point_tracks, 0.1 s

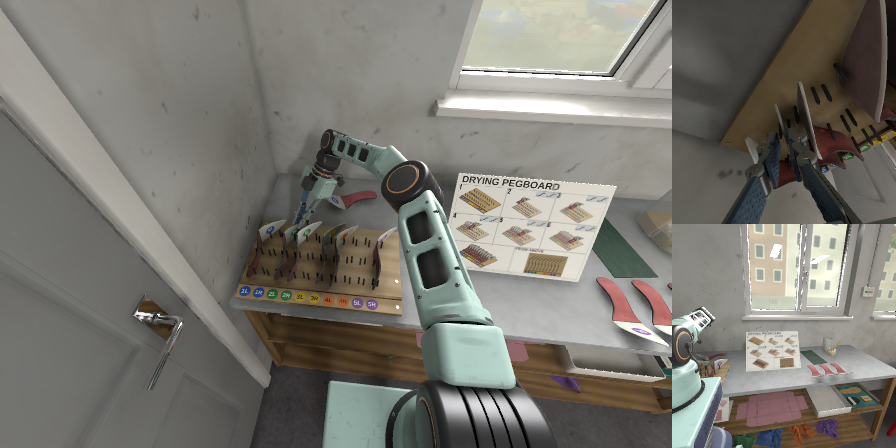R -119 -10 910, -42 78 46, 67 61 -43, 13. Base. Head 6 49. Camera 763, 0 -66 -75
0: (313.0, 189.6, 0.855)
1: (296.1, 217.0, 0.917)
2: (302.2, 223.0, 0.903)
base: (0.000, 0.000, 0.000)
head: (0.101, 0.852)

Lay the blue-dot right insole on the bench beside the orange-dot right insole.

0: (312.8, 180.9, 0.826)
1: (297.0, 210.5, 0.890)
2: (303.5, 216.3, 0.876)
head: (0.098, 0.850)
